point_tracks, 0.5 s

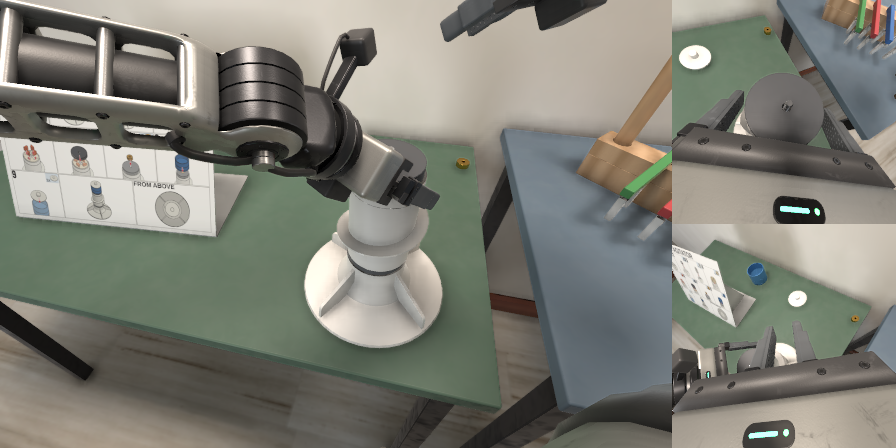R 134 -207 341, -40 -2 91, 85 -38 37, 24. L 66 -59 399, 57 10 82, 66 55 -52, 105. Base. Head -22 46. Camera 468, 0 -70 -72
0: (595.6, -69.1, 0.231)
1: (449.2, 25.9, 0.333)
2: (479.7, 19.1, 0.349)
10: (332.5, 145.0, 0.301)
11: (431.4, 200.6, 0.366)
12: (353.8, 151.3, 0.431)
base: (0.000, 0.000, 0.000)
head: (-0.380, 0.800)

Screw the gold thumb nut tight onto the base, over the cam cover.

0: (512.2, -22.9, 0.302)
1: (418.2, 45.4, 0.410)
2: (452.5, 39.8, 0.424)
10: (291.6, 143.8, 0.267)
11: (408.7, 205.5, 0.332)
12: (328.2, 151.1, 0.397)
